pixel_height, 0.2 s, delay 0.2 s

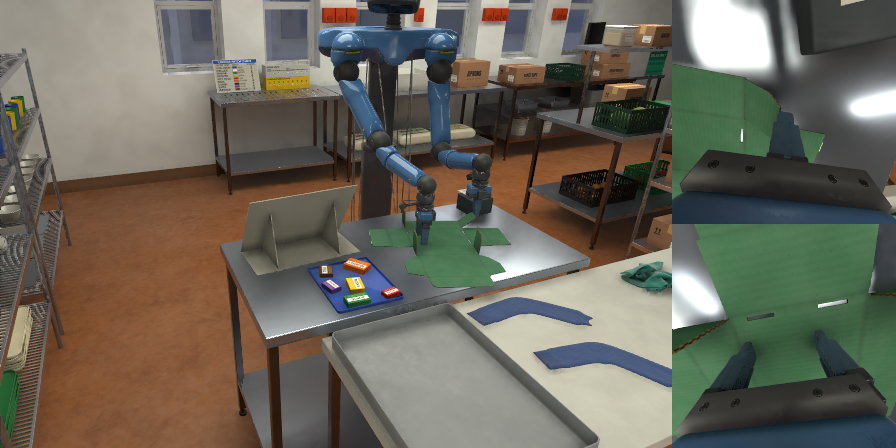R 363 912 1836, 0 100 0, -6 0 100, 83. L 620 867 1992, 1 100 0, 100 -1 6, 0. Base. Camera 927, 1 42 91, 100 -2 0

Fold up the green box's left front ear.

R420239001500501500501 L461210069500500502501 B500500500
